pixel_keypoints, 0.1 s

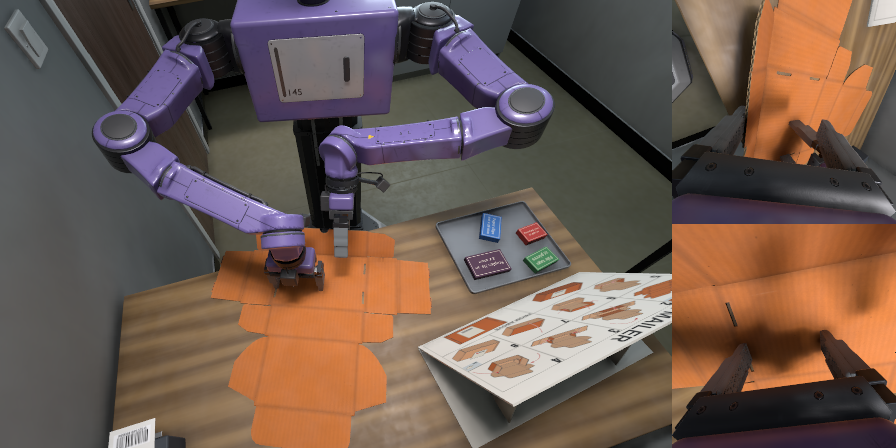R -87 136 795, 5 58 82, 100 4 -9, 94. L 15 38 782, 1 91 41, -8 41 -91, 94. Base. Camera 1579, -5 -57 -82

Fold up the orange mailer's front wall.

R454551515437587513487589514 L508456474507551452509525457 B500500500
